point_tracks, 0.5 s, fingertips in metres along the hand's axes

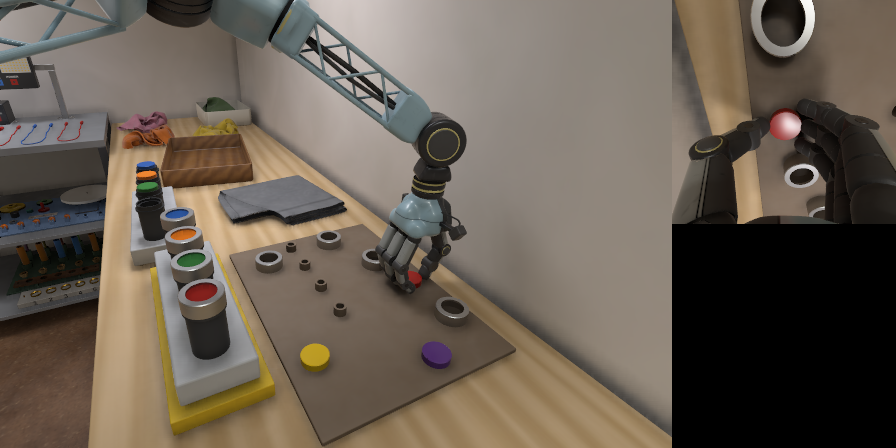R 158 101 775, -6 90 44, -90 14 -41, 41, tips 0 -31 175, 30 25 177, 0 33 179, -30 27 177. Camera 1279, 2 -89 -46
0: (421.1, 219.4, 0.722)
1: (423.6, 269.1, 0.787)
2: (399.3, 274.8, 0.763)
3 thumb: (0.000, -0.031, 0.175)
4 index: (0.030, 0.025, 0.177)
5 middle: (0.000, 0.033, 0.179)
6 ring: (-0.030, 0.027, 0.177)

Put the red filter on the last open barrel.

0: (417.3, 209.4, 0.714)
1: (417.2, 261.2, 0.776)
2: (398.5, 265.3, 0.757)
3 thumb: (0.000, -0.023, 0.174)
4 index: (0.030, 0.024, 0.177)
5 middle: (0.000, 0.022, 0.177)
6 ring: (-0.030, 0.026, 0.177)
